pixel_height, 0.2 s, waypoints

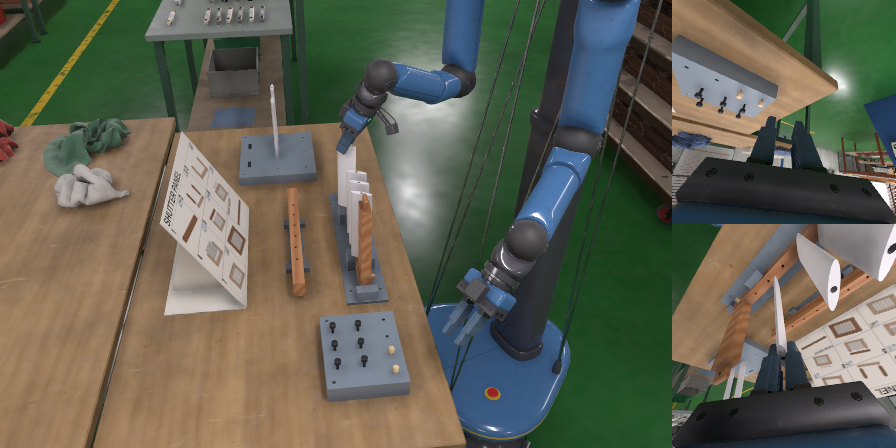R 6 718 1325, -39 90 19, -43 0 -90, 11. L 214 841 793, -57 75 -35, 52 0 -85, 24. Base. Camera 982, -1 59 81, 100 2 0

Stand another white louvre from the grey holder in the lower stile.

R351152258499489499489 L455333141 B500500500
